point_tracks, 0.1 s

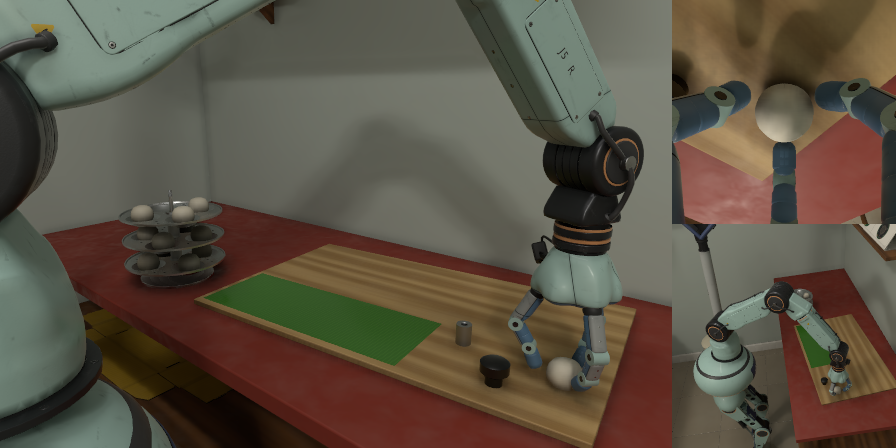R 279 171 598, 1 97 26, 90 11 -43, 49, tips 0 -33 146, 27 16 146, -28 16 146. Base. Camera 362, -1 -97 -26
0: (575.9, 270.7, 0.567)
1: (534.0, 357.0, 0.612)
2: (595.7, 370.0, 0.583)
3: (0.000, -0.033, 0.146)
4: (0.027, 0.016, 0.146)
5: (-0.028, 0.016, 0.146)
base: (0.000, 0.000, 0.000)

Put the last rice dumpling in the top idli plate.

0: (575.7, 272.7, 0.568)
1: (534.8, 358.9, 0.613)
2: (594.6, 371.4, 0.585)
3: (0.000, -0.032, 0.146)
4: (0.027, 0.016, 0.147)
5: (-0.028, 0.016, 0.147)
